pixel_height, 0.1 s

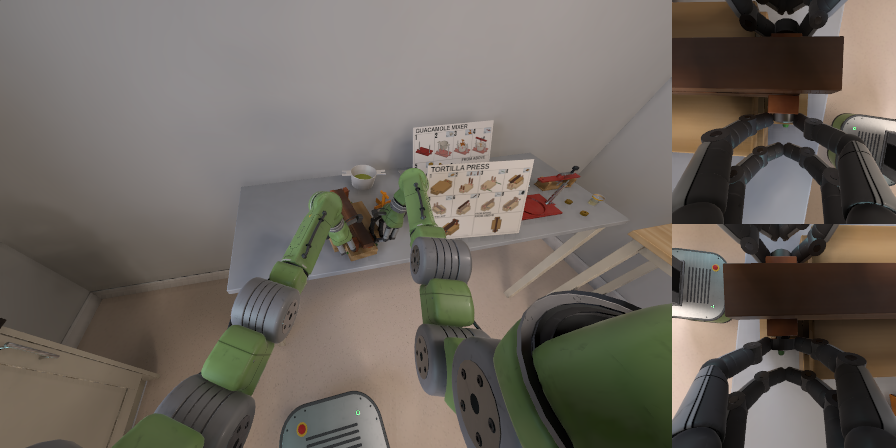R 160 661 540, -31 95 -5, -33 -5 94, 19, tips 18 -18 147, 18 17 145, -18 6 142, -18 -4 141. L 38 662 496, 27 95 16, 33 7 -94, 18, tips 18 16 146, 18 -18 146, -18 -6 143, -18 6 143. Base. Camera 730, 0 74 67, 100 0 0

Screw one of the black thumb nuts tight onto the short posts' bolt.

R378236070495500498485t500520492i500475491m500488495r500511495 L345245068500500500485t500488495i503519493m500506497r500493497 B500500500
